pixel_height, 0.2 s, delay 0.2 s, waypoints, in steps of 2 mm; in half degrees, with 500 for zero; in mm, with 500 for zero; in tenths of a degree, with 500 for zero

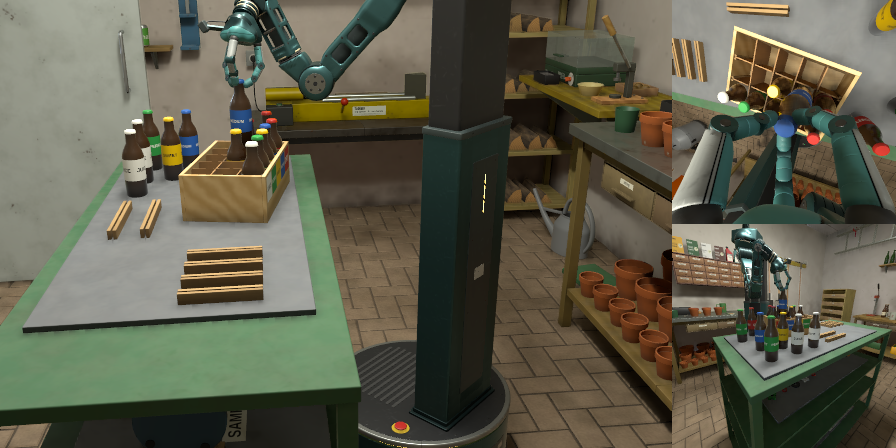R -239 269 1668, -9 95 -29, 28 30 91, 20, tips 0 -17 150, 17 10 151, -16 9 151. Base. Camera 1422, 0 36 93, 100 1 0

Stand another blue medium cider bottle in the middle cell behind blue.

R239092563500500499485t500518491i474484482m526486482 B500500500
